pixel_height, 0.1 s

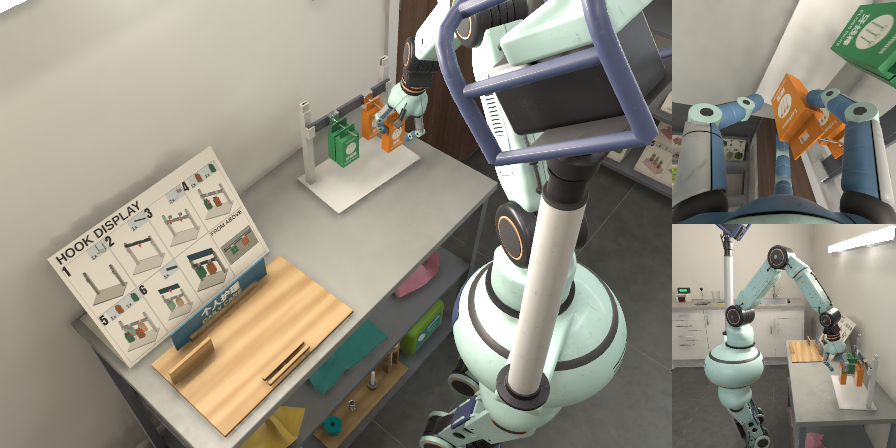R 122 1092 1226, -16 97 17, -64 -23 74, 57, tips 0 -34 145, 34 17 146, -33 17 146. Base. Camera 1264, -2 77 64, 100 3 0

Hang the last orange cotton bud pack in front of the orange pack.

R395125171500500500485t500500500i494499499m507499499
